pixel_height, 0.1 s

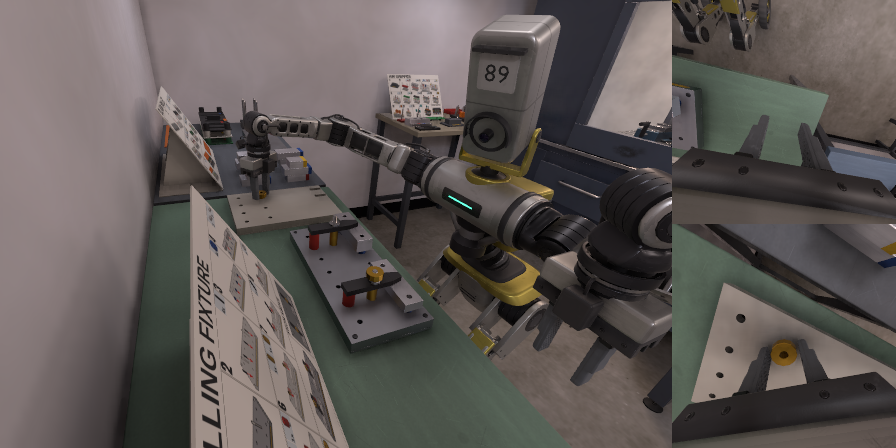R -205 433 919, 0 100 0, 46 0 89, 39. L 302 330 270, 0 100 0, 39 0 -92, 42. Base. Camera 449, 3 50 87, 100 -6 0

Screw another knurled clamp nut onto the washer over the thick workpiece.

R260192016500500500479 B500500500
